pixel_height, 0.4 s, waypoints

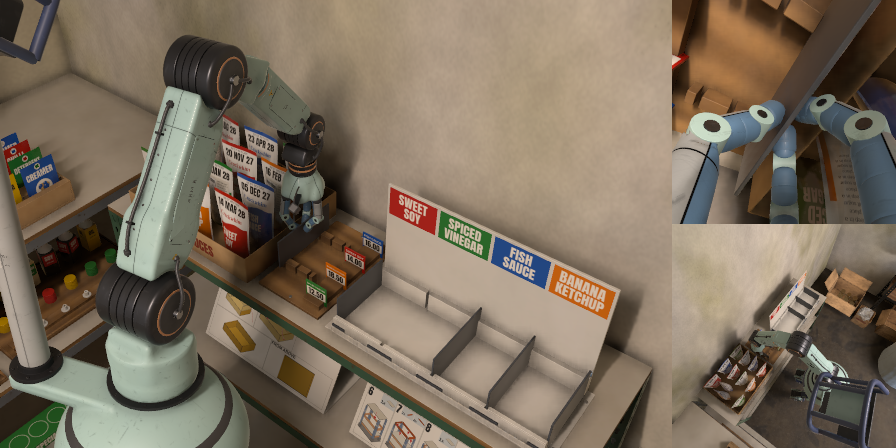R -77 1055 1257, -1 100 0, -77 -1 63, 8, tips 0 -8 147, 12 7 147, -12 7 147. Base. Camera 1146, 0 64 77, 100 1 0

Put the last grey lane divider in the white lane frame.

R312226127500500500492t500512494i499492498m501492498 B500500500
